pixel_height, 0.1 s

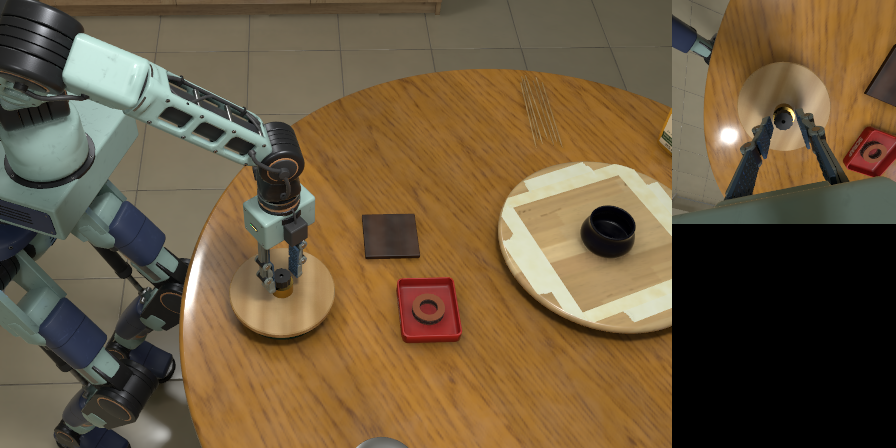R -63 1133 822, 0 100 -1, 78 1 63, 42. Base. Camera 1224, 2 77 63, 100 -2 0

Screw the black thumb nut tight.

R281271091500449500500
